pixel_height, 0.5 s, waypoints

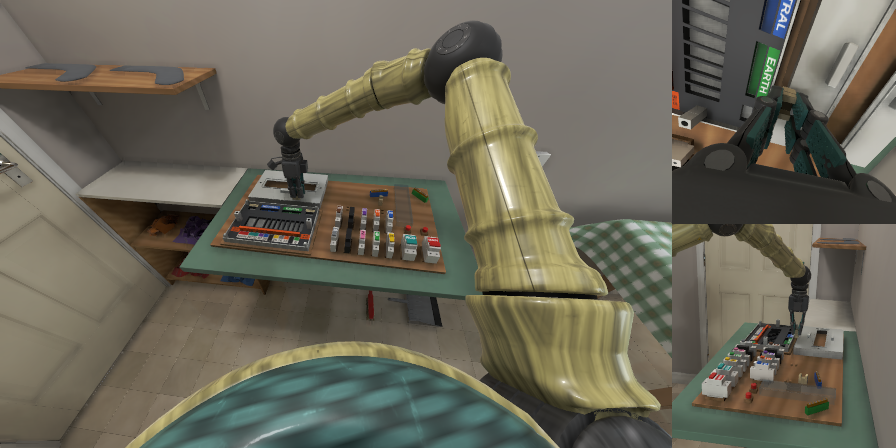R -149 534 690, 1 100 -1, 10 0 100, 15. Base. Head -12 46. Camera 628, 0 72 69, 100 0 0

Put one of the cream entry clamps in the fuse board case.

R259194093501505501485 B500500500
